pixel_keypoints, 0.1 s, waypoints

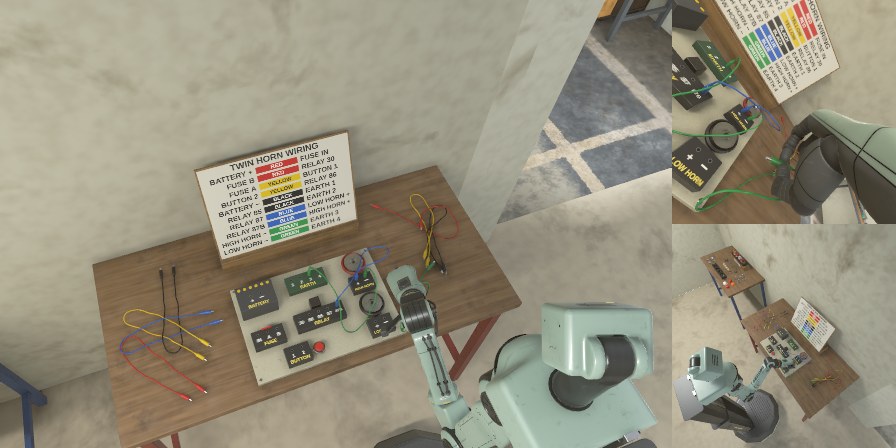R 202 194 1568, 31 30 90, -37 -84 41, 0, tips 24 43 129, 27 65 131, 8 54 75, -14 52 67. Base. Camera 1574, 3 -56 -83

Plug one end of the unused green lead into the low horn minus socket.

R542608519561619513558610513t502509495i500491495m500500500r500500500 B500500500
